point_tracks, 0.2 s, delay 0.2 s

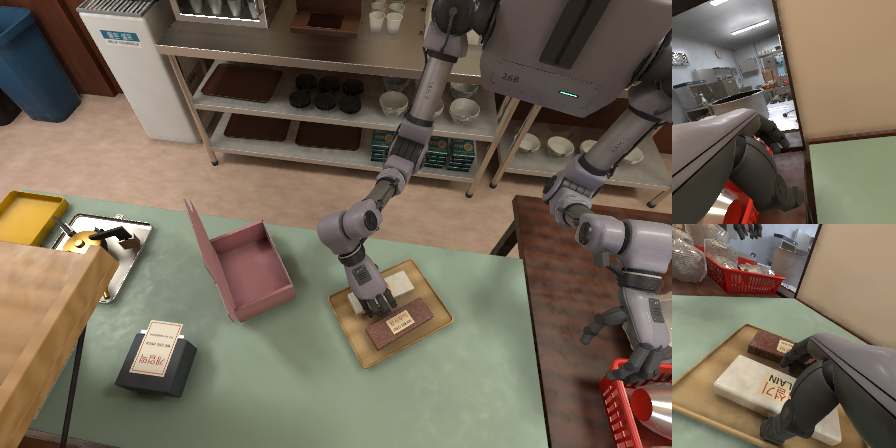R 116 172 917, 31 47 83, 39 73 -56, 74, tips 15 2 124, 25 91 125, 5 91 125, -15 92 122, -37 90 109. L 490 243 665, -36 77 53, -20 -62 76, 56, tips 15 -12 124, 24 -82 126, 5 -83 125, -14 -83 122, -36 -83 109. Base. Camera 885, 0 -56 -83
0: (369.9, 273.9, 0.818)
1: (372.4, 275.5, 0.943)
2: (389.4, 306.4, 0.891)
3: (0.015, 0.002, 0.124)
4: (0.025, 0.091, 0.125)
5: (0.005, 0.091, 0.125)
6: (-0.015, 0.092, 0.122)
7: (-0.037, 0.090, 0.109)
10: (654.7, 313.6, 0.601)
11: (585.6, 337.2, 0.693)
12: (616.8, 374.0, 0.636)
13: (0.015, -0.012, 0.124)
14: (0.024, -0.082, 0.126)
15: (0.005, -0.083, 0.125)
16: (-0.014, -0.083, 0.122)
17: (-0.036, -0.083, 0.109)
base: (0.000, 0.000, 0.000)

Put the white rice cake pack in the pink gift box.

0: (369.9, 274.4, 0.821)
1: (373.3, 277.9, 0.943)
2: (388.1, 304.8, 0.897)
3: (0.015, 0.007, 0.124)
4: (0.023, 0.083, 0.125)
5: (0.005, 0.085, 0.125)
6: (-0.015, 0.088, 0.122)
7: (-0.036, 0.085, 0.109)
10: (654.6, 313.6, 0.601)
11: (585.6, 337.3, 0.693)
12: (616.6, 373.9, 0.636)
13: (0.015, -0.011, 0.124)
15: (0.005, -0.082, 0.125)
17: (-0.036, -0.084, 0.109)
